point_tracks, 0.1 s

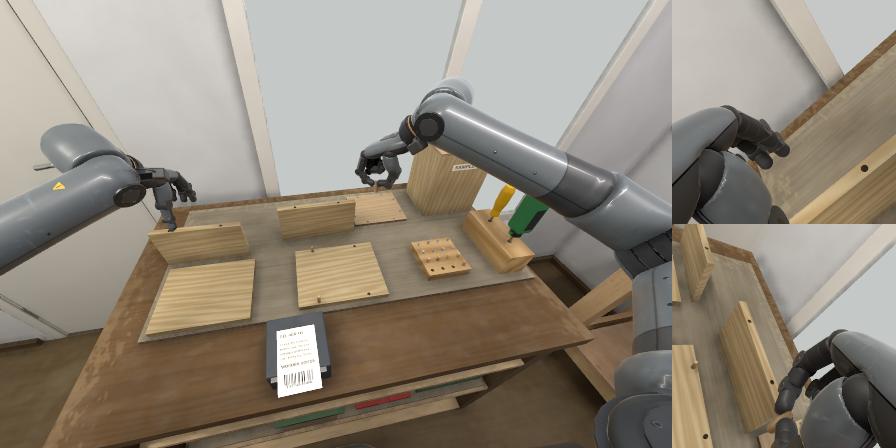R 93 -91 580, 0 73 68, -80 -41 44, 0, tips 17 36 107, 25 54 109, 6 45 63, -14 43 56. L -365 -33 576, 0 73 68, 8 68 -73, 85, tips 17 4 124, 28 -97 125, 6 -98 124, -17 -97 121. Base. Head -8 43. Camera 575, 0 -73 -68
0: (380.6, 134.4, 0.498)
1: (378.1, 185.8, 0.575)
2: (370.7, 182.9, 0.584)
3: (0.017, 0.036, 0.107)
4: (0.025, 0.054, 0.109)
5: (0.006, 0.045, 0.063)
6: (-0.014, 0.043, 0.056)
10: (152.8, 162.7, 0.494)
11: (169.7, 224.1, 0.538)
12: (186.7, 195.4, 0.614)
13: (0.017, 0.004, 0.124)
14: (0.028, -0.097, 0.125)
15: (0.006, -0.098, 0.124)
16: (-0.017, -0.097, 0.121)
base: (0.000, 0.000, 0.000)
head: (-0.137, 0.749)

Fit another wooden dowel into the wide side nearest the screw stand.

0: (371.2, 153.0, 0.531)
1: (369.7, 199.2, 0.608)
2: (362.6, 196.3, 0.617)
3: (0.020, 0.048, 0.101)
4: (0.024, 0.042, 0.100)
6: (-0.013, 0.043, 0.056)
10: (153.0, 162.6, 0.494)
11: (169.9, 224.1, 0.537)
12: (186.9, 195.3, 0.614)
14: (0.028, -0.097, 0.124)
16: (-0.018, -0.097, 0.121)
base: (0.000, 0.000, -0.001)
